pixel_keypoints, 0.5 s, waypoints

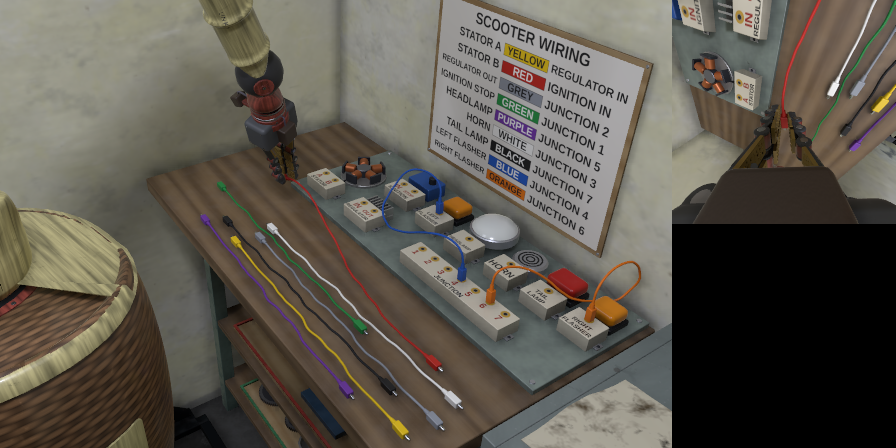R -106 -105 1411, 9 55 83, -60 69 -40, 11. Base. Camera 806, 0 -83 -56

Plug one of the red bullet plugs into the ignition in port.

R463324478490364478488378481
